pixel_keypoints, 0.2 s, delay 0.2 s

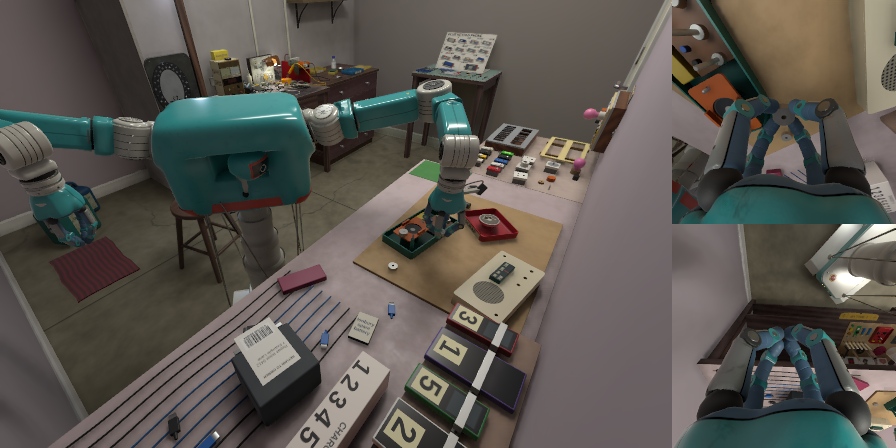R -551 33 677, 3 80 60, 99 -12 11, 5, tips 0 -9 124, 9 0 124, 0 9 123, -9 0 123. L 264 17 789, 2 80 60, 87 28 -41, 18, tips 0 16 123, 16 0 122, 0 -15 123, -15 0 123. Base. Camera 598, -2 -80 -60

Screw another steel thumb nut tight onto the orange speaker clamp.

R215450500243522501251520499t500500500i500500500m500500499r500500500 L605428540599492536594485537t500492496i488500494m500513493r513500493 B500500500
